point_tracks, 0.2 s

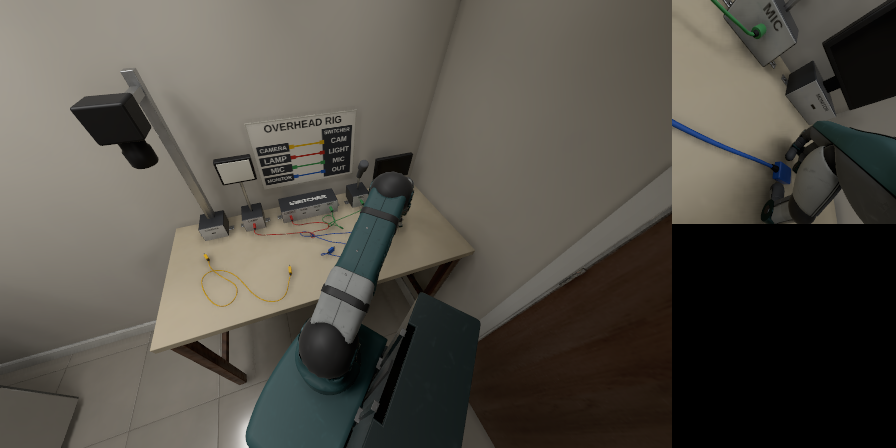R 304 -16 1075, 32 67 67, 6 -73 69, 23, tips 16 20 106, 16 73 108, 6 43 74. Base. Head -59 47. Camera 1629, 0 -69 -73
0: (394.8, 201.4, 0.994)
1: (398.9, 222.9, 1.060)
2: (397.8, 216.5, 1.090)
3: (0.016, 0.020, 0.106)
4: (0.016, 0.073, 0.108)
5: (0.006, 0.043, 0.074)
base: (0.000, 0.000, 0.000)
head: (-1.027, 0.814)

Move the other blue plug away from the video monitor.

0: (394.9, 201.4, 0.994)
1: (398.8, 222.3, 1.063)
2: (397.9, 217.0, 1.087)
3: (0.017, 0.025, 0.106)
4: (0.017, 0.068, 0.108)
5: (0.006, 0.043, 0.075)
